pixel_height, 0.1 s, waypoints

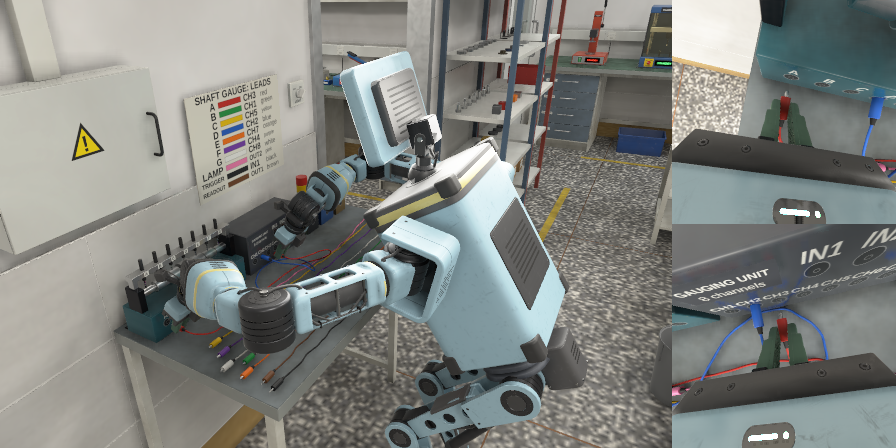R -197 779 1408, -42 87 26, 52 0 85, 12. L -417 781 1050, -43 87 25, 51 0 86, 12. Base. Camera 829, -1 44 90, 100 3 0

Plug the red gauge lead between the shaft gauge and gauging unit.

R275251050500500500488 L174321049500500500488 B501500500
